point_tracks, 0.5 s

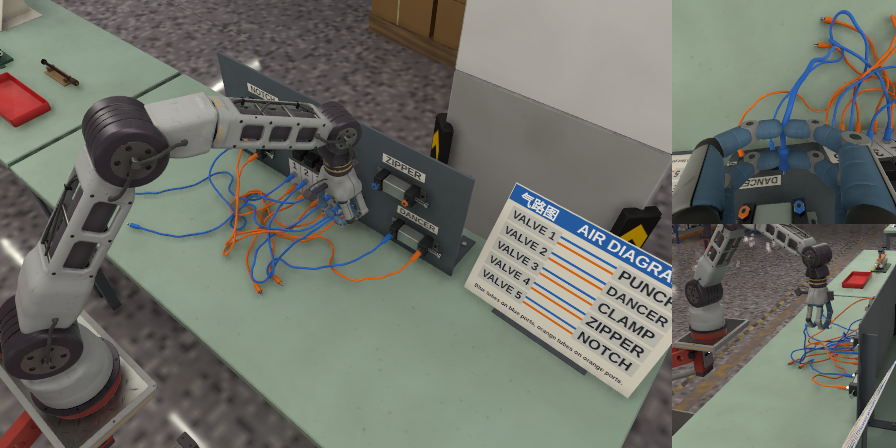R 11 -18 1171, 4 65 76, -67 -54 51, 0, tips 19 -9 129, 18 7 129, -18 11 131, -18 -12 131. Base. Camera 1089, -2 -67 -74
0: (338.0, 176.7, 1.081)
1: (343.1, 217.5, 1.166)
2: (337.1, 212.7, 1.176)
3: (0.019, -0.009, 0.129)
4: (0.018, 0.007, 0.129)
5: (-0.018, 0.011, 0.131)
6: (-0.018, -0.012, 0.131)
base: (0.000, 0.000, 0.000)

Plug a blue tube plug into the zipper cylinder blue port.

0: (354.6, 165.8, 1.119)
1: (359.1, 205.0, 1.207)
2: (352.4, 201.1, 1.216)
3: (0.019, 0.005, 0.120)
4: (0.018, -0.014, 0.114)
5: (-0.018, -0.014, 0.113)
6: (-0.018, 0.014, 0.113)
